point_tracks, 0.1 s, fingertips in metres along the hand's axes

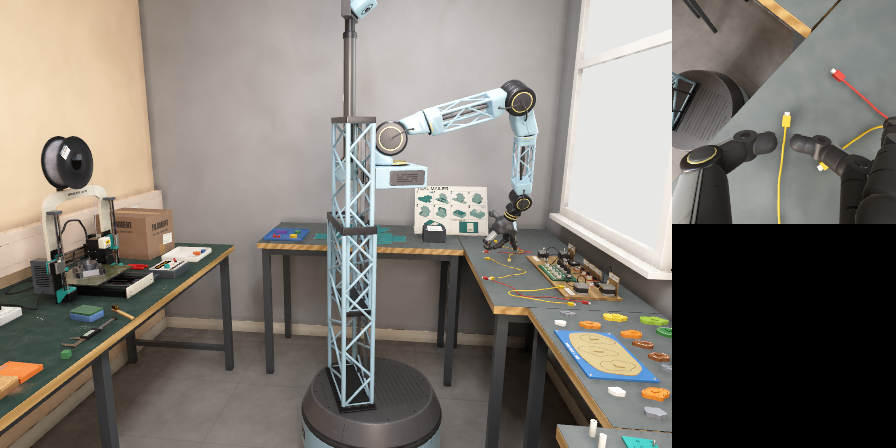R 732 115 2156, -26 80 53, 85 -7 52, 14, tips 0 -20 158, 30 124 157, 0 17 160, -30 125 157. Base. Camera 635, 0 -98 -21
0: (502.8, 227.1, 2.092)
1: (488.7, 247.9, 2.147)
2: (493.6, 247.2, 2.164)
3 thumb: (0.000, -0.020, 0.158)
4 index: (0.030, 0.124, 0.157)
5 middle: (0.000, 0.017, 0.160)
6 ring: (-0.030, 0.125, 0.157)
base: (0.000, 0.000, 0.000)

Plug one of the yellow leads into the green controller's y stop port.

0: (504.4, 231.0, 2.075)
1: (488.8, 249.2, 2.147)
2: (494.0, 247.9, 2.163)
5 middle: (0.000, 0.018, 0.160)
